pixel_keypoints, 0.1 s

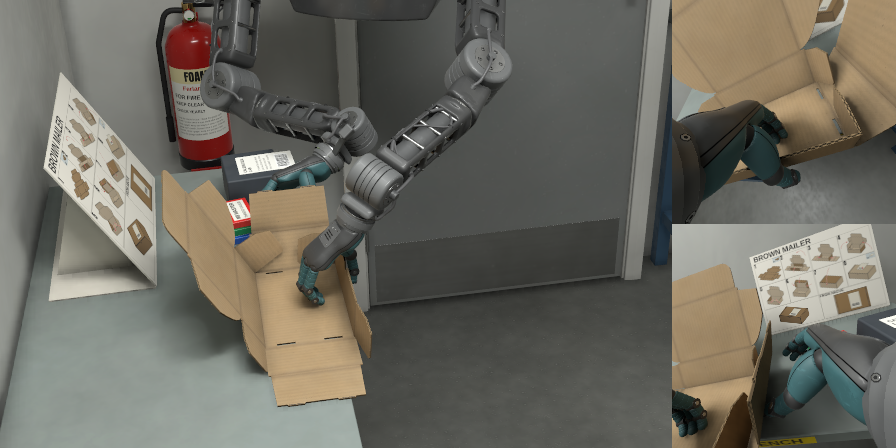R -93 -5 2013, -12 94 -31, -99 -8 14, 80, tips 15 0 125, 21 94 125, 4 95 125, -12 95 122. L -6 106 1900, 17 76 63, 93 -34 16, 53, tips 15 -10 124, 22 -79 124, 4 -77 123, -12 -78 121. Base. Camera 1897, -5 -86 -51

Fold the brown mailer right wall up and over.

R457405501475497501420491501t500500500i500500500m500500500r500500500 L485528510520590510478615510t500500500i499495501m499490503r499492500 B500500500
